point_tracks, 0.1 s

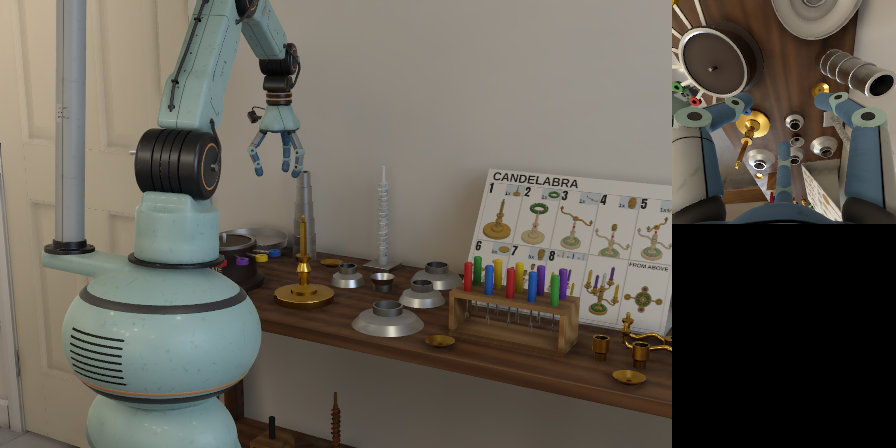R -129 -126 2134, 0 97 23, 95 -7 30, 79, tips 0 -48 146, 41 23 147, -41 24 146. Base. Camera 626, 0 -97 -24
0: (278.3, 116.4, 2.107)
1: (258.2, 169.6, 2.120)
2: (299.7, 167.3, 2.149)
3: (0.000, -0.048, 0.146)
4: (0.041, 0.023, 0.147)
5: (-0.041, 0.024, 0.146)
base: (0.000, 0.000, 0.000)

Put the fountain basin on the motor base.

0: (270.8, 129.4, 2.146)
1: (252.0, 182.1, 2.152)
2: (291.0, 178.6, 2.195)
4: (0.041, 0.023, 0.146)
